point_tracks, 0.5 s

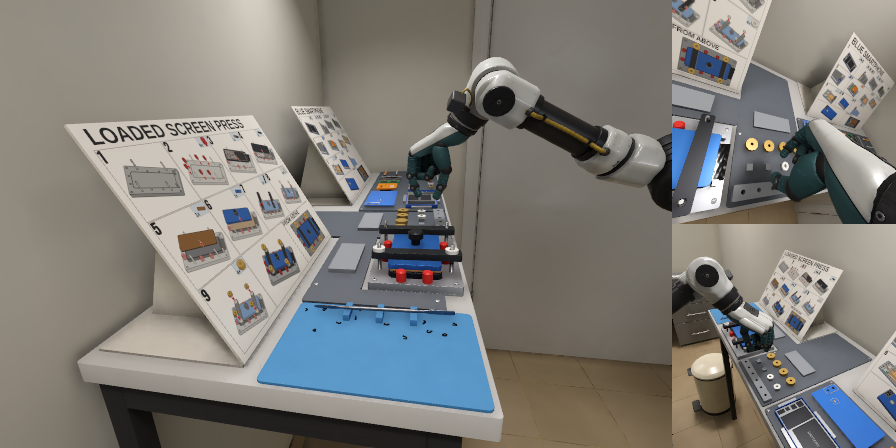R 183 -64 698, 5 95 32, -75 -18 64, 13, tips 15 27 124, 15 67 125, 7 43 74, -10 40 66, -21 39 60. Base. Camera 240, -6 -95 -31
0: (428.6, 129.4, 0.660)
1: (433.9, 192.0, 0.688)
2: (418.9, 190.1, 0.709)
3: (0.015, 0.027, 0.124)
4: (0.015, 0.067, 0.125)
5: (0.007, 0.043, 0.074)
6: (-0.010, 0.040, 0.066)
7: (-0.021, 0.039, 0.060)
base: (0.000, 0.000, 0.000)

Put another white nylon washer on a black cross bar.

0: (424.0, 145.2, 0.721)
1: (428.8, 202.2, 0.749)
2: (415.2, 200.1, 0.770)
5: (0.006, 0.043, 0.074)
